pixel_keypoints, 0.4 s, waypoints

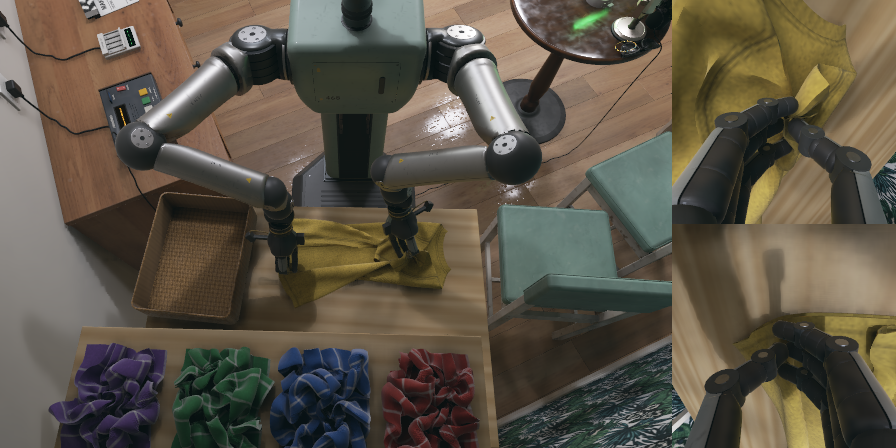R -137 123 1280, 1 73 68, 3 -68 73, 0, tips 0 -4 143, 23 0 144, 0 8 148, -23 0 144. L 196 73 1278, 22 69 69, 41 58 -71, 2, tips 0 13 145, 23 3 145, 0 -7 148, -23 3 145. Base. Camera 2008, -3 -38 -93

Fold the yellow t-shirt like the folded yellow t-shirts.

R445527476447585471450551498t500466502i500536503m500526498r500532503 L564493500571541503569535498t500491496i500500500m500511495r500502500
